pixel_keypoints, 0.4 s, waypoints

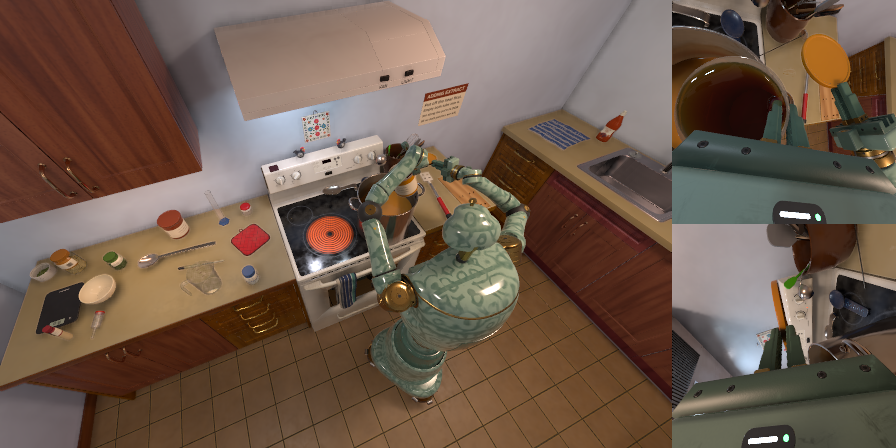R 490 -300 1329, -52 -46 72, 18 77 62, 8. L 358 -255 1248, 22 4 97, 94 -26 -21, 8. Base. Camera 1234, -3 -62 -79

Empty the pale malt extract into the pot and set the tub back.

R617420499597407502597410496 L573407496577415493574417493 B500500500
